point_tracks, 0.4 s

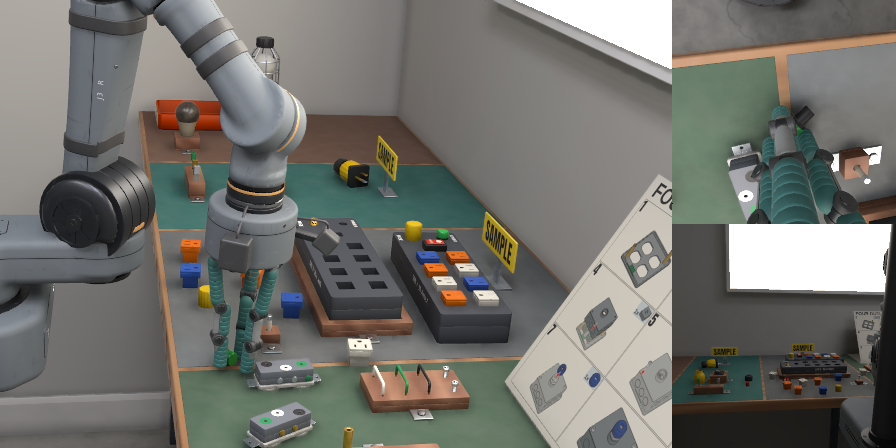R -118 156 1253, -14 91 40, -74 -36 56, 22. Base. Camera 1425, 7 -94 -34
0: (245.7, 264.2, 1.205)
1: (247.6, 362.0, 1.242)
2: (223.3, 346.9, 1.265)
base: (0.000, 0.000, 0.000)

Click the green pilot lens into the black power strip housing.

0: (246.0, 261.8, 1.203)
1: (247.4, 358.8, 1.242)
2: (224.7, 344.9, 1.263)
